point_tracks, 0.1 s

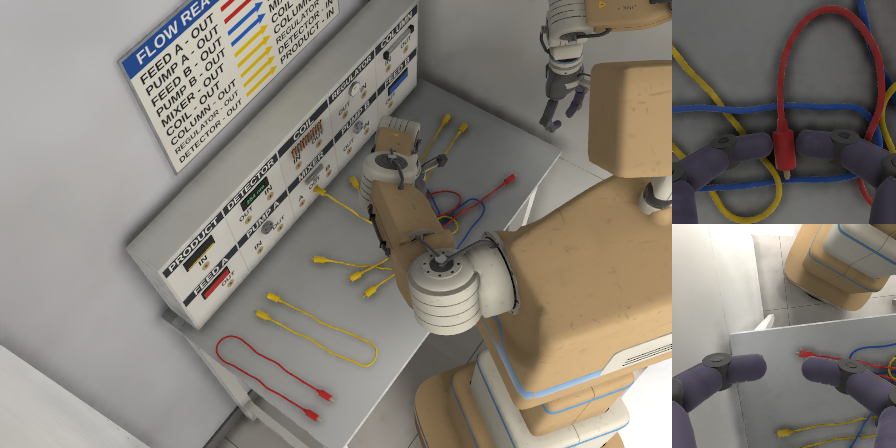R 464 -208 1414, 22 61 76, -73 62 -29, 22, tips 0 -20 130, 0 19 130. L 202 -57 1622, 32 38 87, 37 79 -49, 14, tips 0 16 130, 0 -15 130. Base. Camera 1390, -9 -50 -86
0: (564.1, 75.4, 1.323)
1: (569.1, 114.9, 1.420)
2: (555.9, 127.0, 1.408)
3: (0.000, -0.020, 0.130)
4: (0.000, 0.019, 0.130)
10: (409.9, 175.8, 1.518)
11: (424.7, 204.3, 1.613)
12: (418.4, 192.9, 1.630)
13: (0.000, 0.016, 0.130)
14: (0.000, -0.015, 0.130)
base: (0.000, 0.000, 0.000)

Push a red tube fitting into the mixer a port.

0: (564.0, 75.4, 1.324)
1: (569.1, 114.9, 1.421)
2: (555.8, 127.0, 1.408)
4: (0.000, 0.020, 0.130)
10: (409.9, 175.8, 1.518)
11: (425.2, 205.2, 1.612)
12: (417.8, 192.0, 1.632)
13: (0.000, 0.018, 0.130)
14: (0.000, -0.019, 0.131)
base: (0.000, 0.000, -0.001)
